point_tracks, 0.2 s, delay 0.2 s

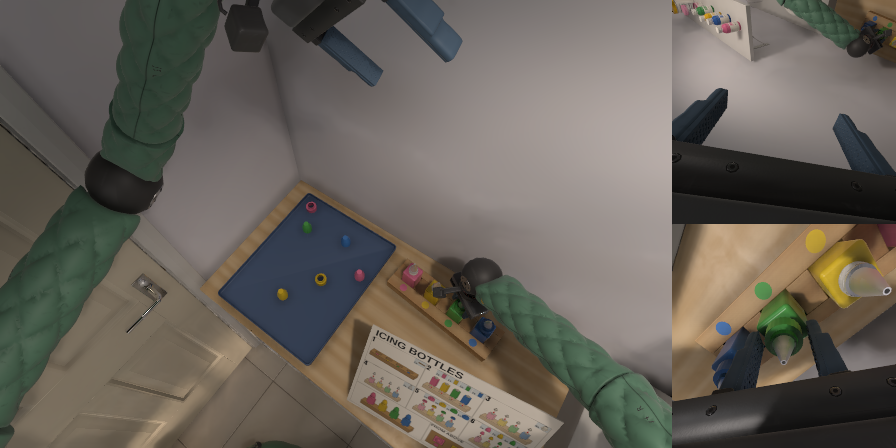R 340 221 1071, 6 49 87, -32 -82 48, 46. L 63 -157 379, 76 46 45, -44 -14 89, 110. Base. Camera 1169, -6 -49 -87
0: (471.2, 289.3, 0.967)
1: (466.5, 315.8, 1.056)
2: (454.9, 293.5, 1.087)
10: (300.3, -36.3, 0.324)
11: (366.5, 72.2, 0.436)
12: (448.4, 40.0, 0.321)
base: (0.000, 0.000, 0.000)

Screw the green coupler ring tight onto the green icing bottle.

0: (470.9, 289.4, 0.967)
1: (465.6, 311.6, 1.061)
2: (455.6, 297.9, 1.081)
10: (300.5, -36.4, 0.324)
11: (366.5, 72.2, 0.436)
12: (448.6, 40.0, 0.321)
